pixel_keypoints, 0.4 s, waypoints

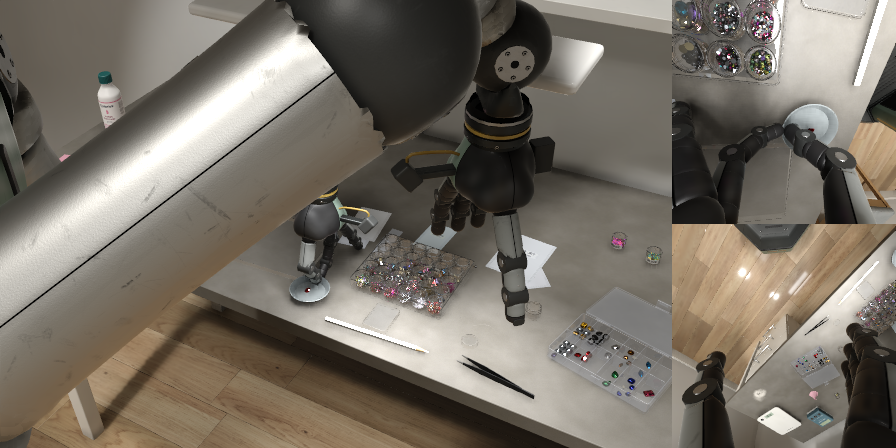R 151 36 801, 4 80 60, -24 -58 78, 126, tips 0 -75 145, 23 74 147, 0 74 147, -23 74 147. L -28 79 1286, -1 85 53, -47 47 -75, 0, tips 0 9 145, 23 -96 134, 0 -8 147, -23 -96 134. Camera 860, -4 -80 -60

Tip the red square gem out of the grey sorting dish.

R656403500676622500620491500 L481469494481565499487555498t500494498i500505504m500509497r500505504
